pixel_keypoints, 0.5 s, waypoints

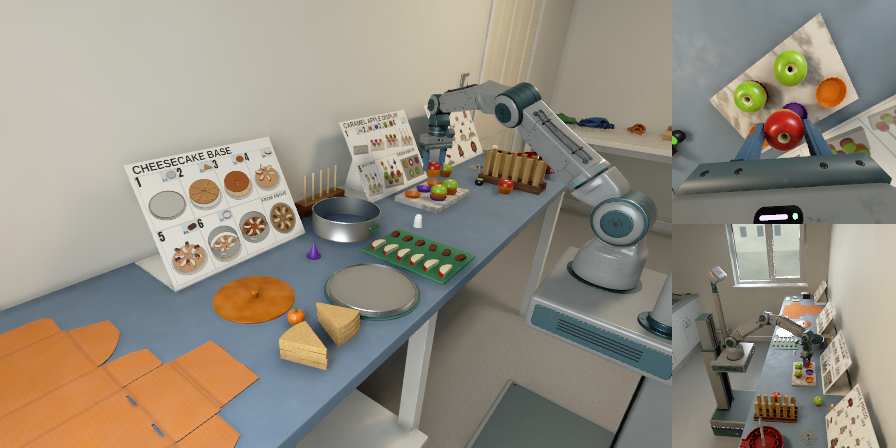R 355 -208 1518, -2 91 42, -93 13 -33, 53. Base. Camera 544, 3 -91 -42

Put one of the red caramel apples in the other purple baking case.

R592377512595424511581426512
